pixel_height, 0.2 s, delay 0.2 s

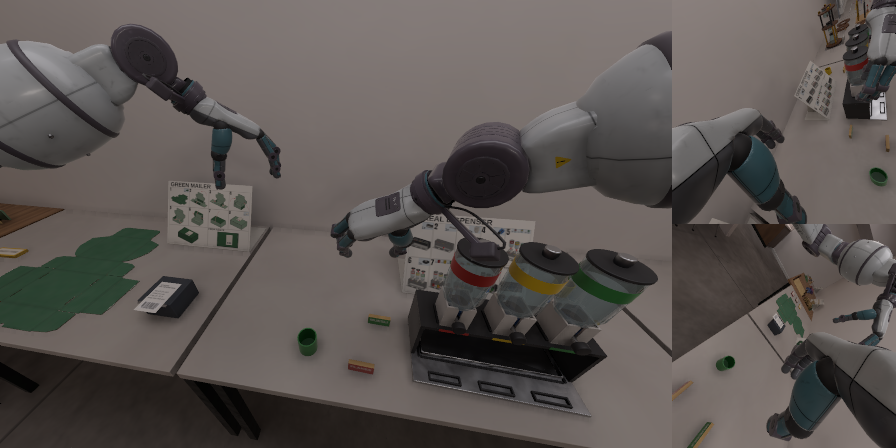R 72 300 352, 5 90 43, -99 0 11, 74, tips 21 10 153, 30 105 154, 6 105 154. L -207 203 508, -1 100 1, -82 0 -57, 110, tips 21 7 153, 30 -123 155, 6 -123 155. Base. Camera 686, 0 56 83, 100 0 0

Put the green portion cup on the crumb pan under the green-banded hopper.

R362254372508495500500t500501500i500499500m500499500 L248175484500500500501t500501500i500500500m500501500 B500500500
